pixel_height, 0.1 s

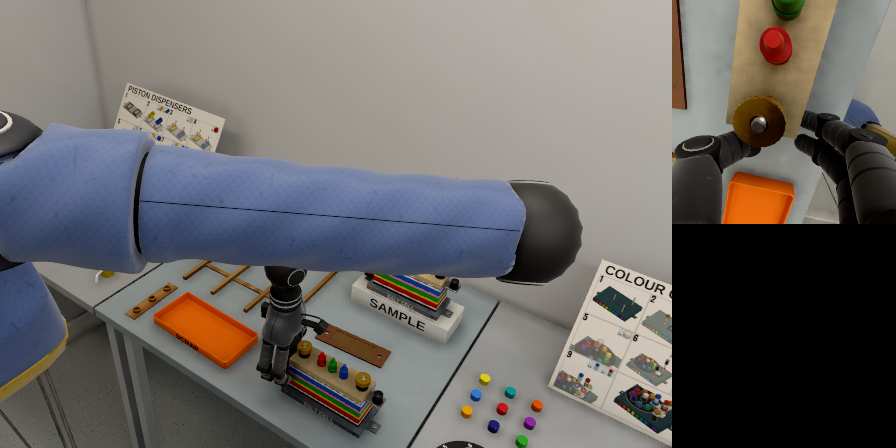R -41 889 780, 1 100 2, -40 2 -92, 22, tips 0 -21 174, 15 23 178, -15 24 178. Base. Camera 948, 4 56 83, 100 -7 0

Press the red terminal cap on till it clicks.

R283371042497500501505t500495504i500500500m500500500 B500500500
